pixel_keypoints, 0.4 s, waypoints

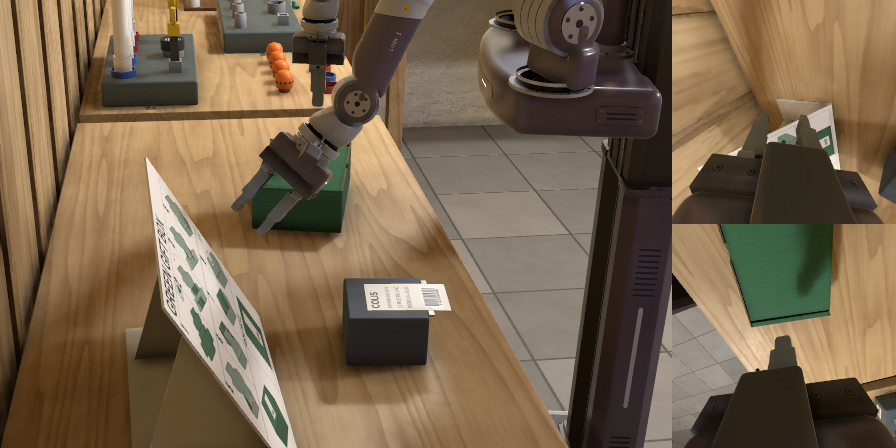R -34 -237 1969, -2 91 42, -100 -4 3, 0. L -121 -13 1520, -66 73 15, 73 68 -7, 40. Base. Camera 1568, 2 -91 -42

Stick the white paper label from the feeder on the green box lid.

R482219499488312499475311500 L536439499476518517456468505 B500500500
